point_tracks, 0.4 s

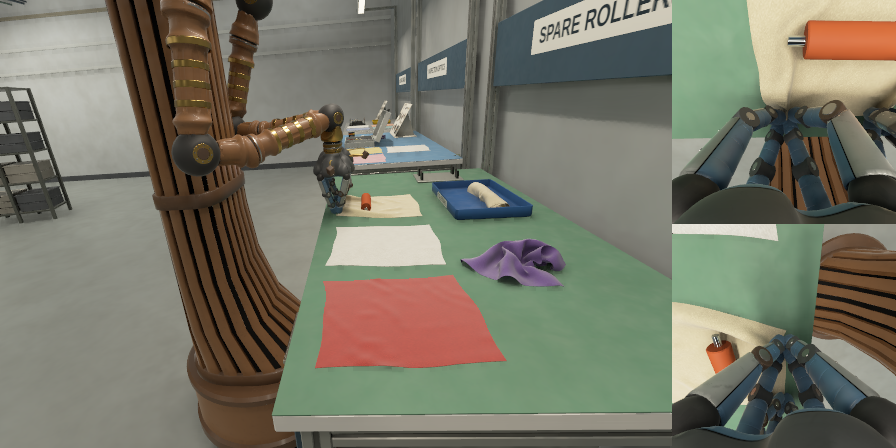R 3 -58 1148, 7 94 35, -65 -22 73, 0, tips 0 -10 183, 10 0 183, 0 10 181, -12 3 184. L 6 -106 1281, 7 94 35, 65 22 -72, 9, tips 0 22 177, 12 3 177, 2 -7 182, -4 6 181. Base. Camera 1186, -7 -94 -34
0: (333.2, 169.9, 1.106)
1: (337.7, 206.2, 1.141)
2: (333.8, 205.1, 1.155)
3: (0.000, -0.010, 0.183)
4: (0.010, 0.000, 0.183)
5: (0.000, 0.010, 0.181)
6: (-0.012, 0.003, 0.184)
10: (334.3, 162.2, 1.240)
11: (339.3, 195.1, 1.271)
12: (334.1, 193.9, 1.292)
13: (0.000, 0.022, 0.177)
14: (0.012, 0.003, 0.177)
15: (0.002, -0.007, 0.182)
16: (-0.004, 0.006, 0.181)
base: (0.000, 0.000, 0.000)

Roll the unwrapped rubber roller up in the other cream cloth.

0: (333.8, 168.4, 1.104)
1: (338.3, 204.8, 1.139)
2: (334.4, 203.7, 1.153)
3: (0.000, 0.013, 0.171)
4: (-0.018, 0.000, 0.167)
5: (0.000, -0.015, 0.165)
6: (0.018, 0.000, 0.167)
10: (335.1, 161.1, 1.238)
11: (339.2, 193.9, 1.272)
12: (335.7, 193.0, 1.287)
13: (0.000, 0.013, 0.172)
14: (-0.005, 0.000, 0.167)
15: (0.001, 0.019, 0.167)
16: (0.020, 0.000, 0.168)
